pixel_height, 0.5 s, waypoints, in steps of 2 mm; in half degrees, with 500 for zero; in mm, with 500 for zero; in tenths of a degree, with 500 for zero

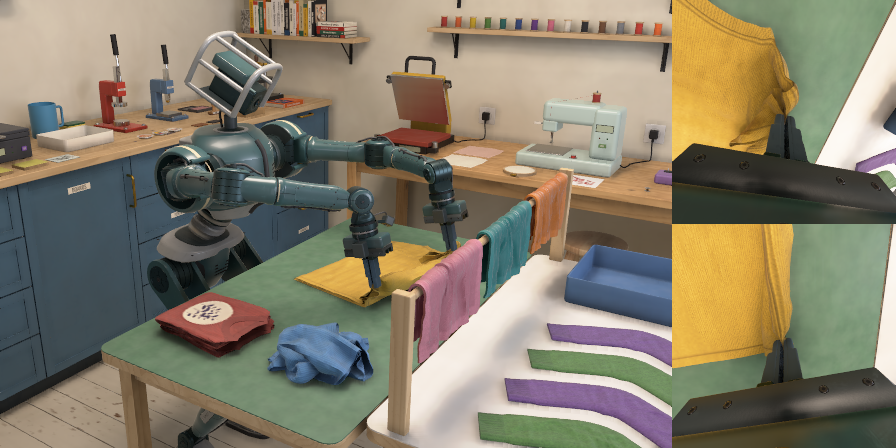R 97 693 1543, 20 97 -12, 82 -23 -52, 2. L 317 681 1760, 21 97 -14, 82 -25 -52, 3. Base. Camera 1534, 0 33 94, 100 0 0

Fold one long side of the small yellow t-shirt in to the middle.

R386290414503500504498 L459255414490500484499 B500500500
